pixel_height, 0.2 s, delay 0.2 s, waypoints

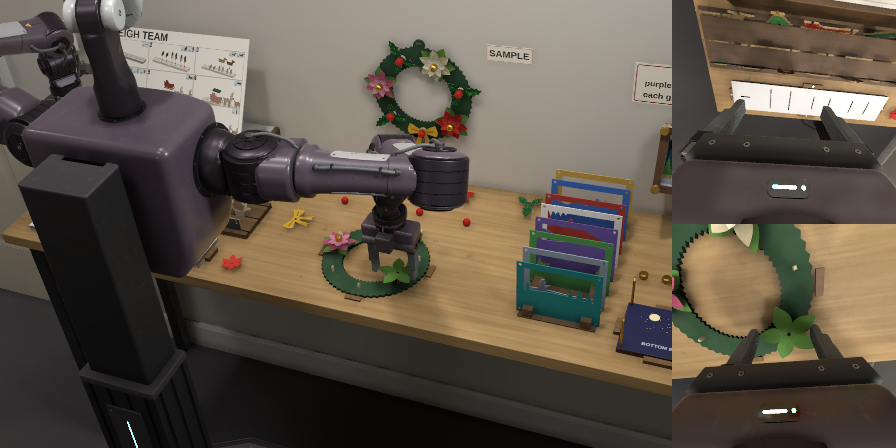R -12 1199 1412, 0 100 0, 90 0 -44, 74. L -699 1033 1758, 0 100 0, 92 0 -39, 110. Base. Camera 1242, -7 60 80, 99 11 0

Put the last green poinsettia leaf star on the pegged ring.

R394274026500500500498 L083141209500500500500 B500500500
